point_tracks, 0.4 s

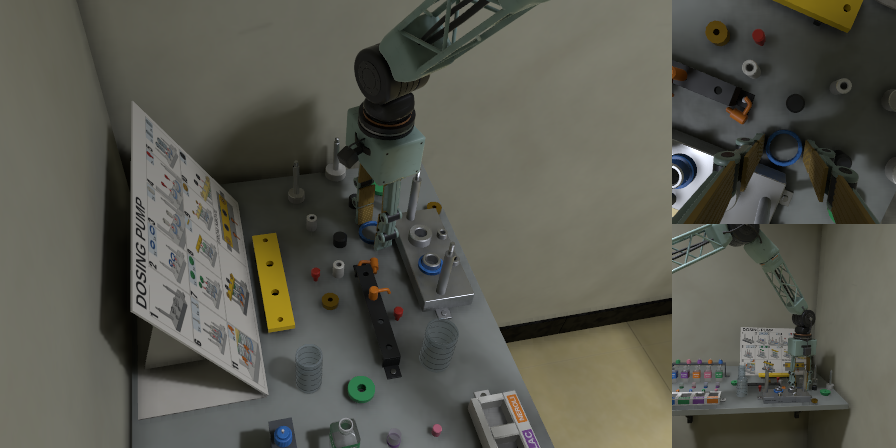R 71 2 1181, -4 68 73, -45 -66 60, 60. Base. Camera 885, 4 -68 -73
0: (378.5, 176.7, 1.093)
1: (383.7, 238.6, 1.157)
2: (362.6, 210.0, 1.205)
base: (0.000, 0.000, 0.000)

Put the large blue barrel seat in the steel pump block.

0: (379.0, 172.4, 1.086)
1: (382.5, 232.6, 1.153)
2: (364.5, 208.3, 1.194)
